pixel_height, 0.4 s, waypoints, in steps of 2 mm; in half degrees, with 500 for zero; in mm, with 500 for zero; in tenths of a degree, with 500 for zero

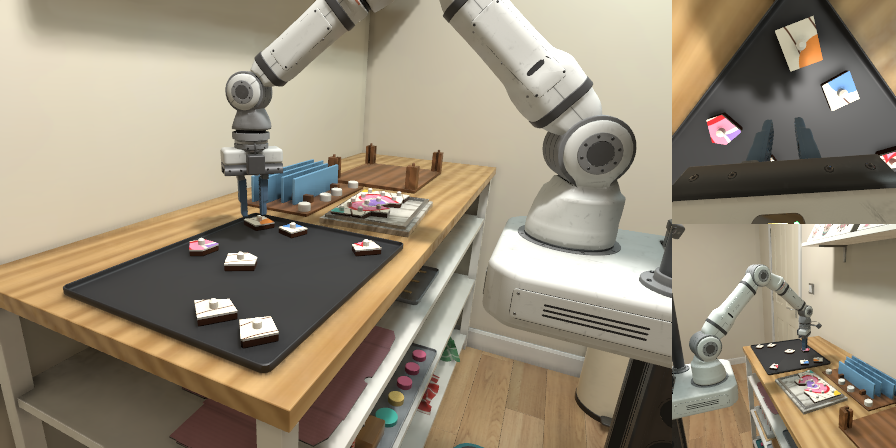R -155 247 830, 1 100 0, 93 -1 37, 26. Base. Camera 1200, 1 31 95, 100 -4 0

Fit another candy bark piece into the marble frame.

R199221471500550501500 B500500500
